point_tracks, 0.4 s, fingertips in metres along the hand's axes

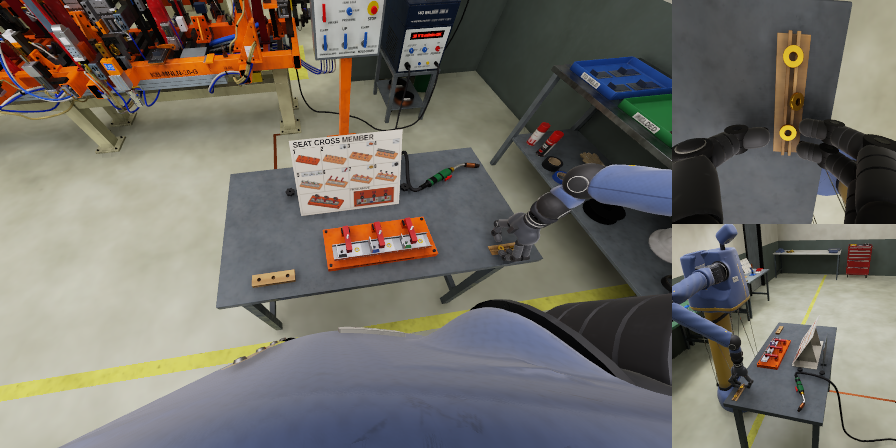R 621 85 913, 0 53 85, 14 84 -52, 32, tips 0 -28 159, 15 26 160, -15 26 160. Base. Head -8 58. Camera 843, -1 -53 -85
0: (520.1, 229.5, 0.811)
1: (496.1, 239.5, 0.927)
2: (502.9, 251.7, 0.900)
3 thumb: (0.000, -0.028, 0.159)
4 index: (0.015, 0.026, 0.160)
5 middle: (-0.015, 0.026, 0.160)
base: (0.000, 0.000, 0.000)
head: (-0.139, 1.013)

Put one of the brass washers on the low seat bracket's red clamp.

0: (519.6, 230.5, 0.814)
1: (495.7, 240.3, 0.929)
2: (502.4, 252.4, 0.903)
